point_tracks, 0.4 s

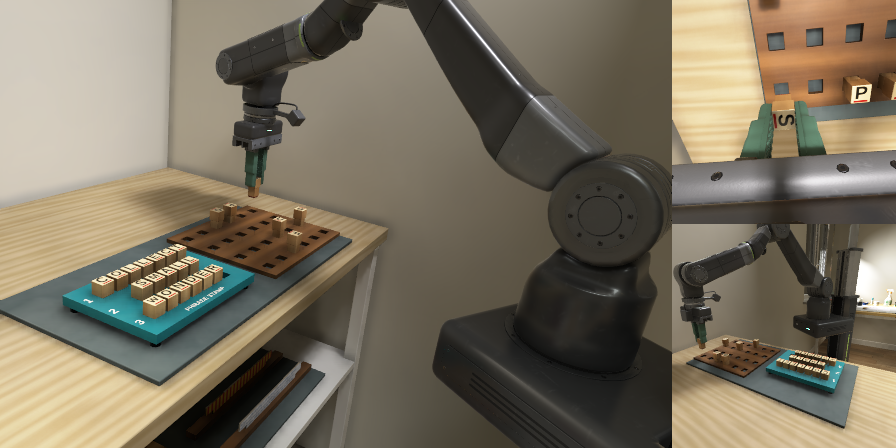R -168 -93 1120, -13 93 34, -42 26 -87, 19. Base. Camera 403, 13 -93 -34
0: (258.5, 120.3, 1.080)
1: (258.8, 176.4, 1.137)
2: (248.3, 179.9, 1.104)
base: (0.000, 0.000, 0.000)

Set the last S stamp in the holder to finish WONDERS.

0: (254.9, 112.6, 1.002)
1: (254.1, 174.5, 1.050)
2: (245.7, 175.5, 1.036)
